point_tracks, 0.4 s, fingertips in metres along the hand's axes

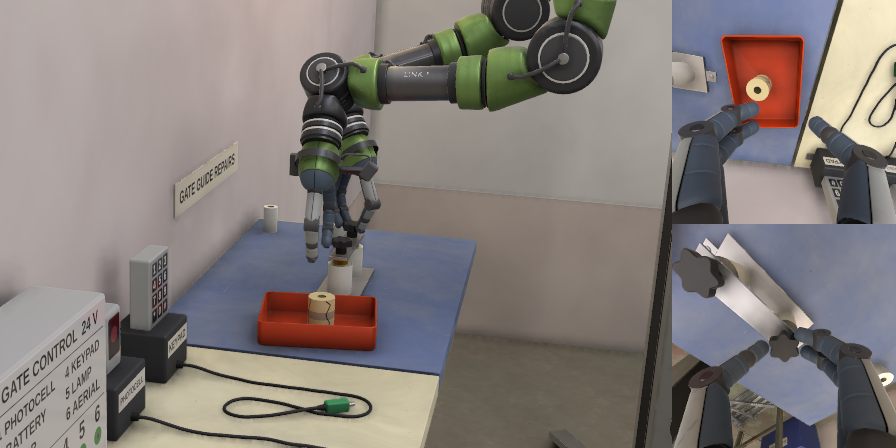R 27 -5 1949, -4 96 27, -62 -24 74, 31, tips 0 -25 144, 12 20 146, -12 25 146. L -30 29 1643, -5 96 27, -12 27 -96, 55, tips 0 37 145, 12 -35 146, -12 -35 147. Base. Camera 633, 4 -96 -27
0: (353.9, 152.5, 1.916)
1: (359.9, 223.5, 1.930)
2: (341.4, 216.5, 1.968)
3 thumb: (0.000, -0.025, 0.144)
4 index: (0.012, 0.020, 0.146)
5 middle: (-0.012, 0.025, 0.146)
10: (318.2, 162.9, 1.610)
11: (311.2, 250.1, 1.607)
12: (318.2, 235.6, 1.678)
13 thumb: (0.000, 0.037, 0.145)
14 index: (0.012, -0.035, 0.146)
15 middle: (-0.012, -0.035, 0.147)
base: (0.000, 0.000, 0.000)

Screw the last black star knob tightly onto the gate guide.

0: (361.8, 123.9, 1.928)
1: (368.9, 196.7, 1.929)
2: (348.4, 186.4, 1.993)
3 thumb: (0.000, -0.037, 0.145)
4 index: (0.012, 0.036, 0.146)
5 middle: (-0.012, 0.035, 0.146)
10: (318.5, 162.6, 1.610)
11: (311.5, 249.8, 1.607)
12: (318.4, 235.3, 1.679)
13 thumb: (0.000, 0.036, 0.145)
